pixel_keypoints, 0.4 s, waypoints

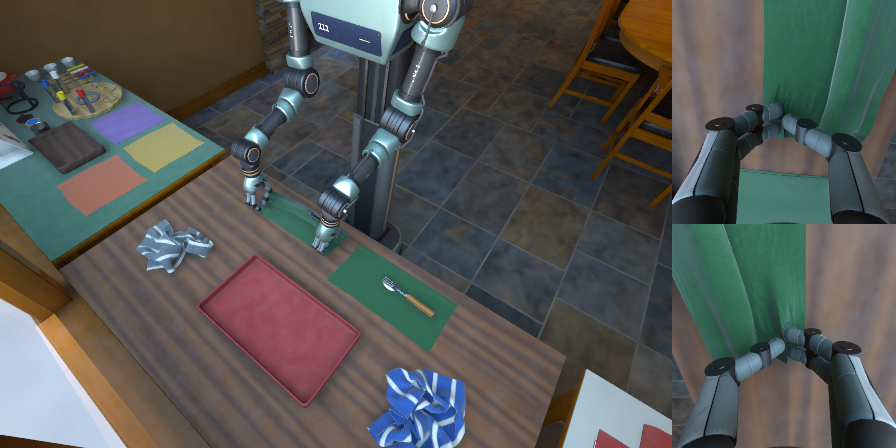R -274 -71 1240, 6 69 72, -62 60 -52, 1, tips 0 -8 140, 12 9 143, -12 11 143. L -38 74 1124, -14 57 81, 61 -59 52, 0, tips 0 7 140, 12 -9 142, -12 -10 143. Base. Camera 1724, 0 -62 -78

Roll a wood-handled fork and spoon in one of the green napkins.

R419431502430466504424472499t500493504i500505503m500504503 L493500502492524507485536497t500512506i500492504m500492504 B499500500
